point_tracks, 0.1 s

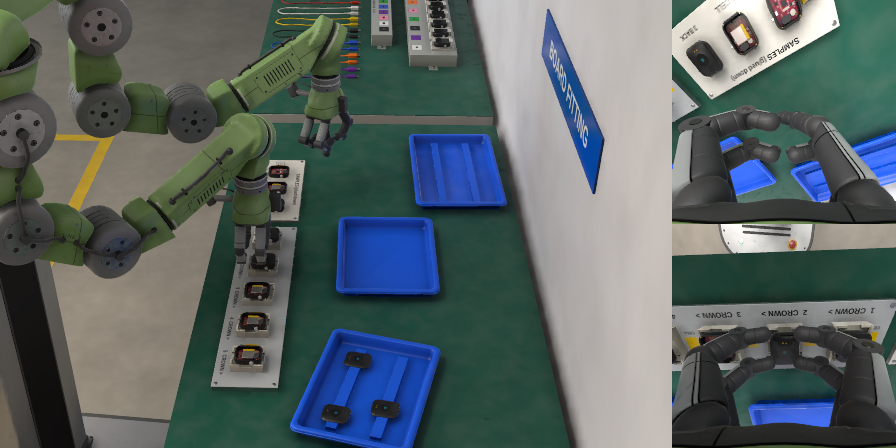R -155 57 1789, -1 83 56, 4 -55 83, 22, tips 18 -20 130, 18 18 130, -18 18 130, -18 -18 130. L -20 -156 2012, 0 83 55, 51 -48 71, 0, tips 0 0 147, 18 -11 108, -18 -11 108, -18 12 108. Base. Camera 1883, 0 -83 -55
0: (250.8, 199.6, 1.722)
1: (252.0, 259.8, 1.772)
2: (254.4, 246.9, 1.807)
3: (0.018, -0.020, 0.130)
4: (0.018, 0.018, 0.130)
5: (-0.018, 0.018, 0.130)
6: (-0.018, -0.018, 0.130)
10: (324.8, 98.4, 1.946)
11: (327.8, 147.6, 2.019)
12: (323.0, 151.6, 2.005)
13: (0.000, 0.000, 0.147)
14: (0.018, -0.011, 0.108)
15: (-0.018, -0.011, 0.108)
16: (-0.018, 0.012, 0.108)
base: (0.000, 0.000, 0.000)

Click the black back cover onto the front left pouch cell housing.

0: (253.4, 201.2, 1.724)
1: (251.7, 261.2, 1.773)
2: (254.1, 248.3, 1.808)
4: (0.018, 0.019, 0.131)
5: (-0.018, 0.019, 0.131)
6: (-0.018, -0.019, 0.131)
10: (324.9, 98.4, 1.945)
11: (327.9, 147.5, 2.019)
12: (323.0, 151.5, 2.005)
